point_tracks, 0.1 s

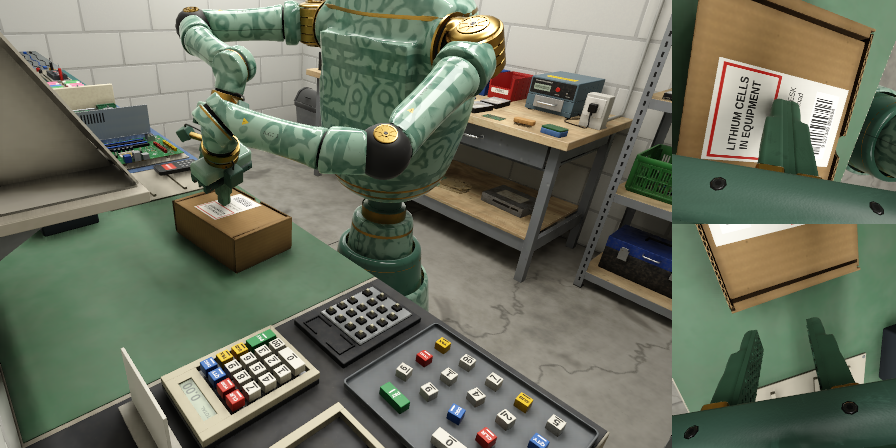R -276 -140 1025, -29 93 22, -62 -1 -78, 37. L -233 -53 956, -15 61 78, 67 -52 53, 0. Base. Camera 504, 5 -88 -47
0: (223.8, 107.2, 0.998)
1: (221.7, 161.7, 1.047)
2: (200.3, 158.8, 1.003)
10: (220.5, 155.9, 0.863)
11: (227.0, 195.2, 0.962)
12: (219.3, 199.9, 0.951)
base: (0.000, 0.000, 0.000)

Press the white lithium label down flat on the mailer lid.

0: (201.4, 87.7, 0.976)
1: (215.0, 143.0, 1.052)
2: (176.1, 143.0, 0.981)
10: (220.7, 159.6, 0.867)
11: (227.4, 198.2, 0.966)
12: (219.7, 202.9, 0.955)
